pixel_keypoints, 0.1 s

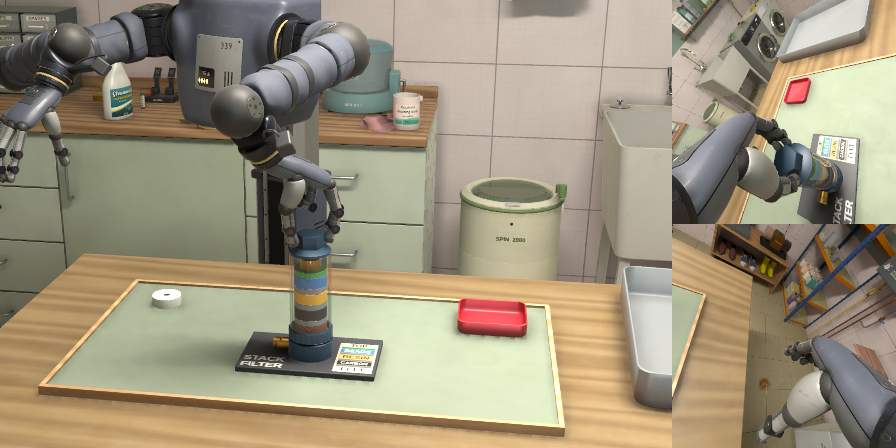R -510 -96 1663, 0 94 33, -58 27 -77, 96, tips 15 -12 123, 21 106 124, 4 106 125, -13 107 122, -28 104 102. L -38 17 1432, 0 94 33, -85 17 -50, 39, tips 14 -20 124, 24 -74 125, 6 -75 125, -10 -43 56, -22 -42 51. Base. Camera 693, 0 -95 -33

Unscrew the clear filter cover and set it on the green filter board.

R195311500 L472398500452518505495512495t500505500i500496500m500496500r500501504l500502505 B500500500
